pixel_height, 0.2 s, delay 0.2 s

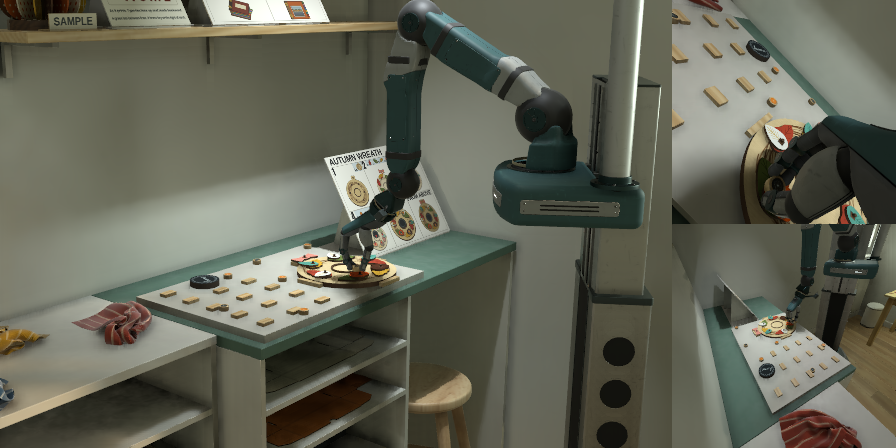R 51 605 2076, 0 100 -2, -84 1 55, 15, tips 15 31 124, 24 60 126, 6 62 125. Base. Camera 676, 0 24 97, 100 0 0

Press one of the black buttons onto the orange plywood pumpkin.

R359264065500505500485t501506499i499497499m500497499 B500500500
